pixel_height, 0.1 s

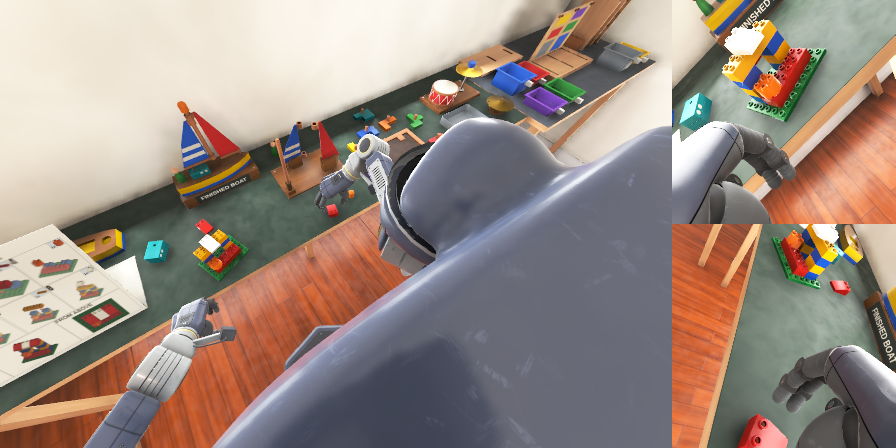R -9 674 459, -3 100 -1, -96 -3 -28, 43, tips 15 18 124, 24 76 125, 6 76 125, -10 40 66, -21 39 60. L -321 681 97, 0 100 0, 38 0 -93, 42, tips 15 -18 124, 24 -75 125, 6 -76 125, -10 -41 66, -21 -39 60. Base. Camera 725, 0 87 50, 100 0 0

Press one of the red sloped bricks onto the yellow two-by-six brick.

R332208032500500500501t500500500i500501500m500500500r500500499l500500500 L213320044500500500501t500500500i500500500m500499500r500500500l499500500 B500500500
